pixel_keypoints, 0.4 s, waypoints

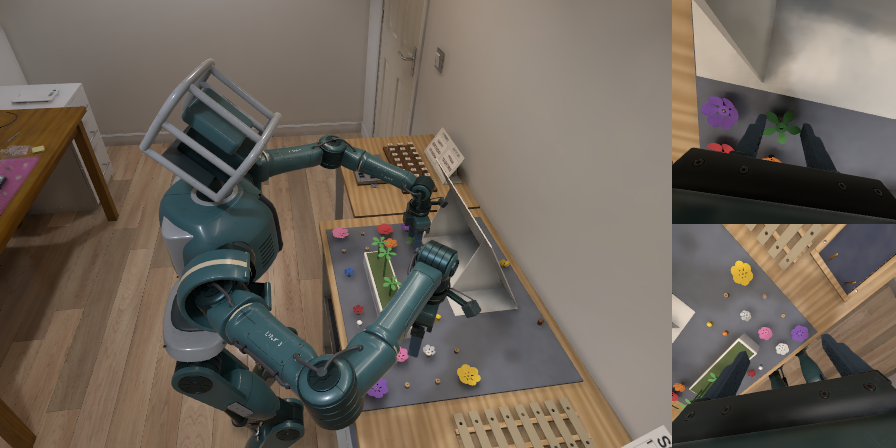R 178 225 922, -2 76 64, -37 59 -71, 100. L 259 53 1440, -1 77 64, 14 64 -76, 48. Base. Camera 1000, 2 -77 -64

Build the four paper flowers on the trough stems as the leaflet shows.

R629640587621667564614712597 L583460405580517412575498410 B500500500
